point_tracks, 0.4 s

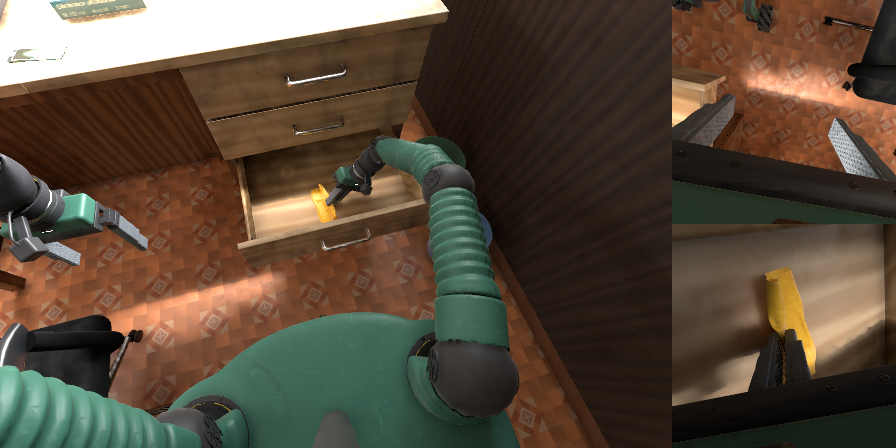R -16 -73 1026, -55 50 66, -79 -7 -61, 6. L -425 49 579, 0 45 89, -97 22 -11, 110. Base. Head -14 63. Camera 1363, 0 -45 -89
0: (351.5, 178.9, 0.947)
1: (333.2, 201.2, 1.034)
2: (326.9, 200.3, 1.018)
10: (54.4, 219.1, 0.472)
11: (69.0, 257.4, 0.572)
12: (142.6, 241.2, 0.586)
base: (0.000, 0.000, 0.000)
head: (-0.252, 1.099)

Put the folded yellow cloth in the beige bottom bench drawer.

0: (357.0, 178.9, 0.954)
1: (339.8, 201.2, 1.045)
2: (330.7, 199.9, 1.022)
10: (54.4, 219.2, 0.472)
11: (69.1, 257.4, 0.572)
12: (142.6, 241.2, 0.586)
head: (-0.254, 1.099)
